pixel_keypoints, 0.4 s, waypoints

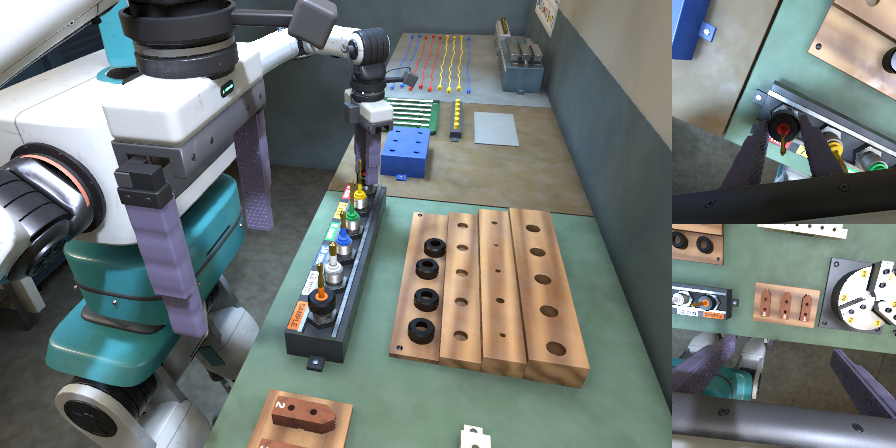R -92 32 403, 2 82 57, -25 56 -79, 128. L 64 -107 999, 2 82 57, 37 52 -77, 41. Base. Camera 581, -2 -82 -57

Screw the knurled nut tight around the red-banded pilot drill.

R367358501 L530344500523432505534417495
